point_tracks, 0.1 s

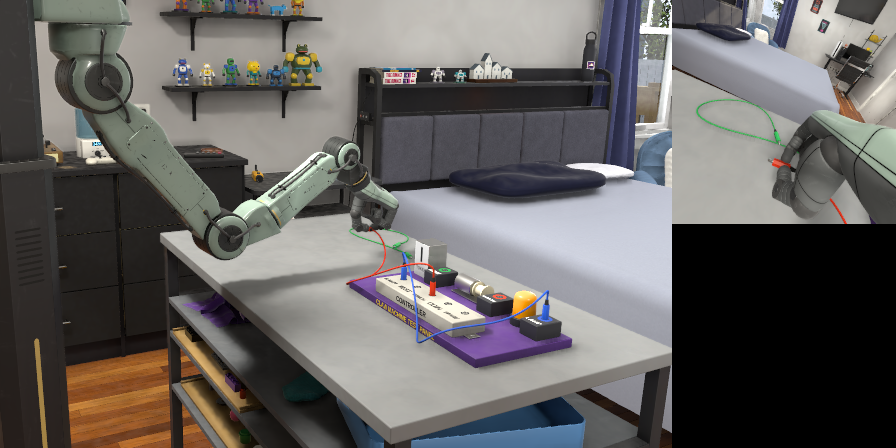R 87 21 1879, -13 88 45, 91 -8 41, 0, tips 22 42 128, 25 66 131, 8 54 76, -14 52 67. Base. Camera 536, 2 -97 -24
0: (376.3, 188.5, 1.825)
1: (365.6, 231.6, 1.875)
2: (372.6, 230.9, 1.883)
3: (0.022, 0.042, 0.128)
4: (0.025, 0.066, 0.131)
5: (0.008, 0.054, 0.076)
6: (-0.014, 0.052, 0.067)
base: (0.000, 0.000, 0.000)

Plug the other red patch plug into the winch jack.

0: (380.2, 182.7, 1.787)
1: (371.0, 229.3, 1.825)
2: (378.1, 228.8, 1.833)
3: (0.025, 0.054, 0.123)
4: (0.027, 0.055, 0.125)
6: (-0.014, 0.052, 0.068)
